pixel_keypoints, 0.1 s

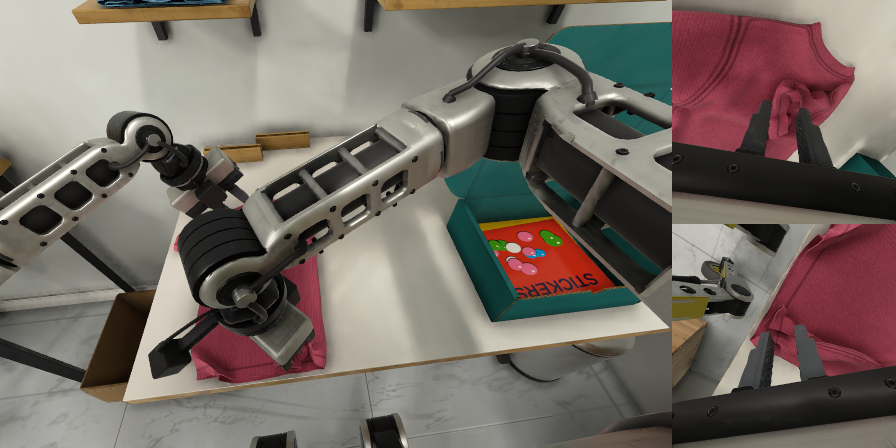R -77 160 385, 4 64 76, -79 -44 41, 23. L -176 -25 551, 41 44 80, 74 -67 -1, 27. Base. Head -8 50. Camera 1249, 0 -64 -77

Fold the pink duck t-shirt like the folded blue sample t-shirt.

R416617479448694481426655490 L351418481411463487392487485 B500500500
